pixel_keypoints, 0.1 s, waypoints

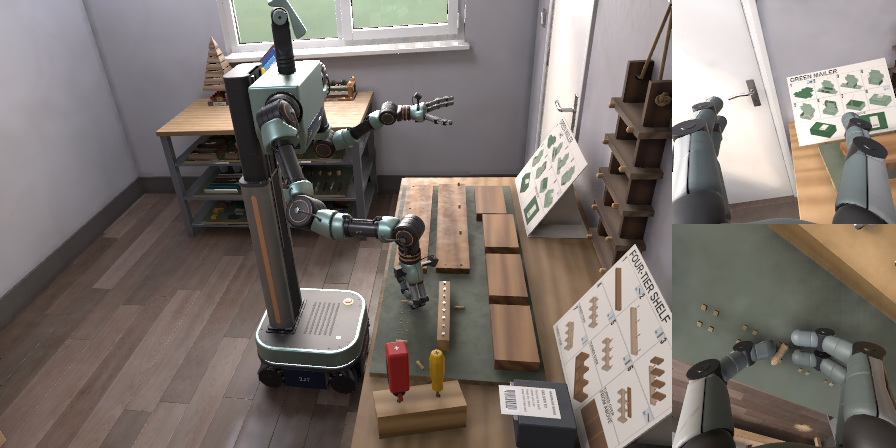R 214 220 1491, 10 86 50, 38 44 -82, 15, tips 0 -17 130, 12 15 130, -12 16 130. L 434 -431 2016, 97 2 -24, -18 71 -68, 126, tips 0 75 145, 12 -74 147, -12 -74 147. Base. Camera 1784, -10 -86 -51

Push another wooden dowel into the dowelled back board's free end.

R573564501571610501577620501t500500500i500500500m500499500 L580333500 B500500500
